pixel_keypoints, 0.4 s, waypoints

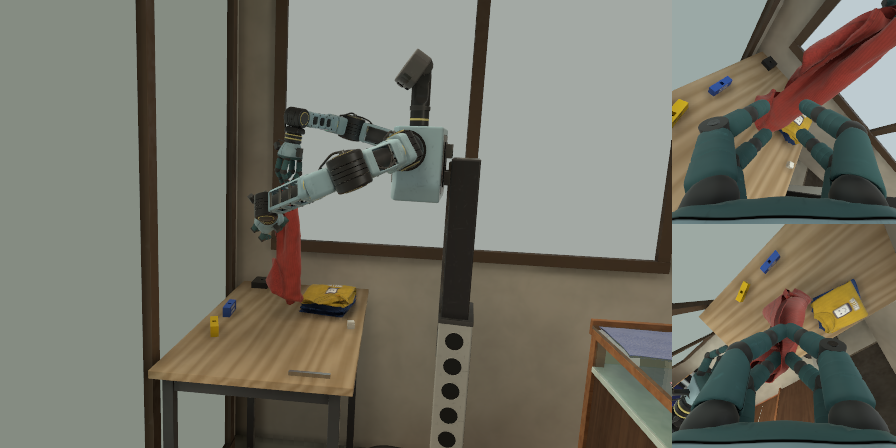R -173 -148 1798, -18 97 18, 69 0 73, 0, tips 18 -2 131, 19 7 133, -19 7 132, -19 -9 133. L -207 13 1645, -7 27 96, 76 -60 22, 29, tips 19 23 131, 19 -22 131, -19 -22 131, -19 22 131. Base. Camera 1450, 4 -99 -16

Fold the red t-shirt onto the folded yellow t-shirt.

R456384496448435496453435496t500526482i500460468m500461470r500542468 L429486497438488498429511498t500500500i500499500m500499500r500501500 B500500500
